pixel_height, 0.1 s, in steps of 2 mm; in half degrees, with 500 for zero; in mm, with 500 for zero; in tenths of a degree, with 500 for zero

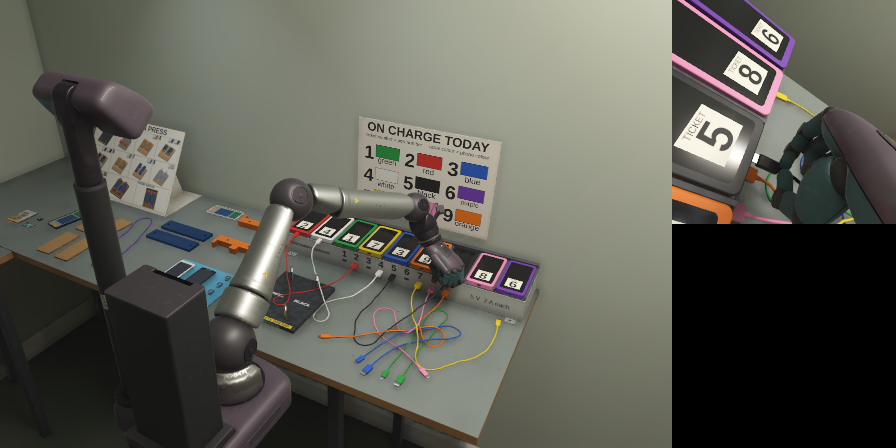R 294 913 1269, -5 100 1, 81 5 -59, 0, tips 16 38 106, 19 52 108, 7 45 63, -10 43 56, -22 42 51. Base. Camera 1802, 0 49 87, 100 0 0

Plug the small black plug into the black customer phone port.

R445285445500500500500t503511494i502489493m500500500r500500500l500500500
